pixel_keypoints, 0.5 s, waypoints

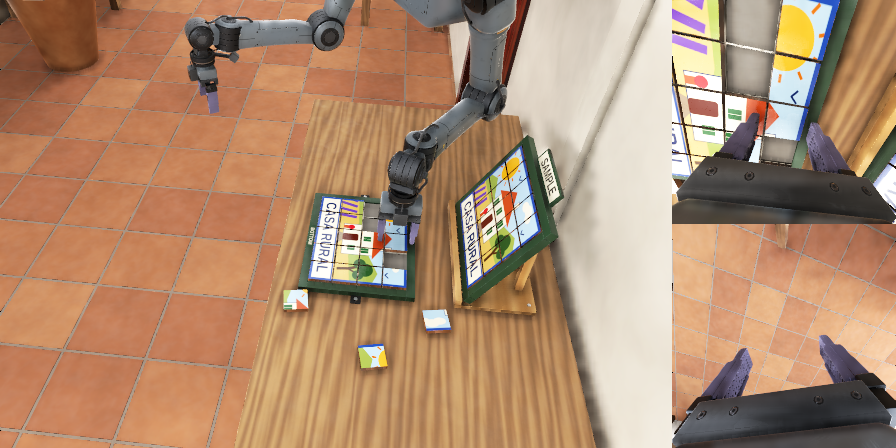R -379 -371 1676, -3 71 71, 41 65 -64, 94. L 148 29 1379, -3 71 70, 99 10 -5, 67. Base. Camera 1873, 3 -71 -71

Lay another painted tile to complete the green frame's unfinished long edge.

R368259500 L582493446590560438558535461 B500500500
